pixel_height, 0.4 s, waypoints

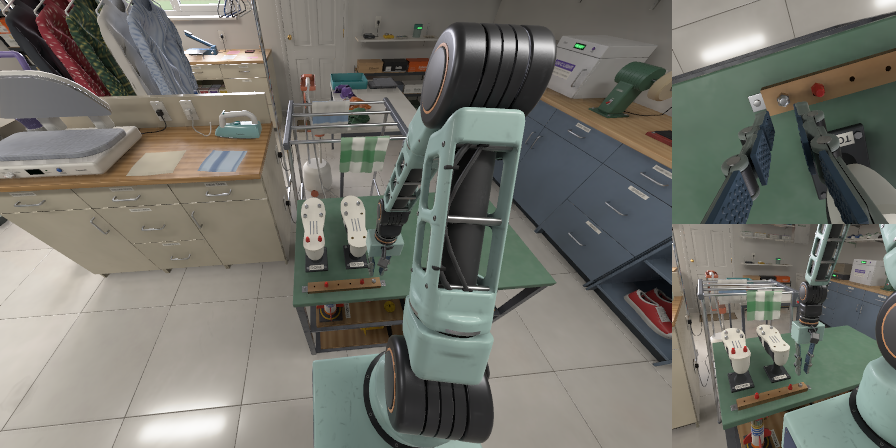R 140 676 400, -1 100 -1, -100 -1 -6, 24. Base. Camera 782, 0 74 67, 100 0 0

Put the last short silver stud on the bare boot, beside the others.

R374278042500497499500 B500500500
